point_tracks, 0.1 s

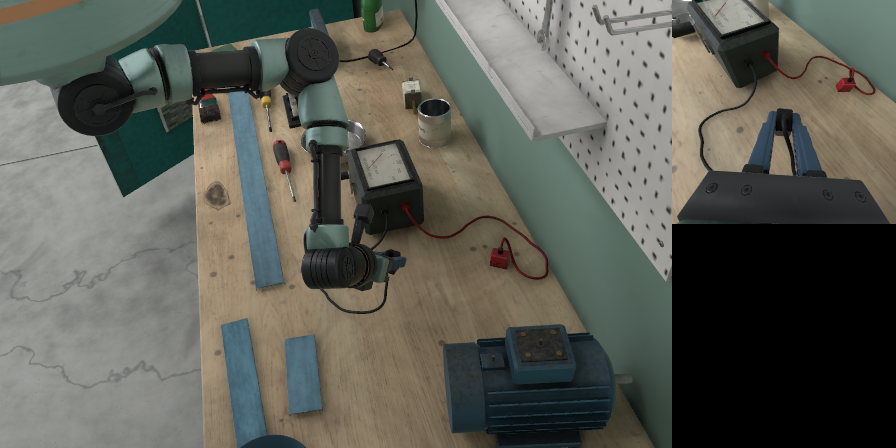R 98 62 1143, 45 -1 89, 86 27 -43, 21. Camera 924, -12 -71 -69
0: (362.8, 262.4, 1.036)
1: (380.6, 254.9, 1.152)
2: (401.8, 261.8, 1.134)

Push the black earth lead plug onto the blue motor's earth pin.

0: (361.4, 261.3, 0.999)
1: (393.1, 257.1, 1.105)
2: (402.9, 261.9, 1.095)
